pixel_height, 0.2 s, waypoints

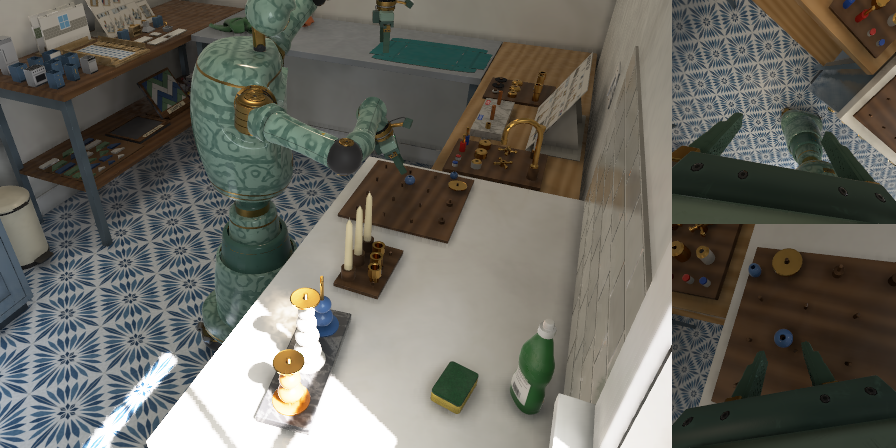R 211 867 1519, 49 87 2, 4 0 -100, 48. L 177 632 1983, 1 100 0, 3 0 -100, 110. Base. Camera 945, 0 59 81, 100 -1 0

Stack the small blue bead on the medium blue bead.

R406173048500500500500 L383043313500500501500 B500500499
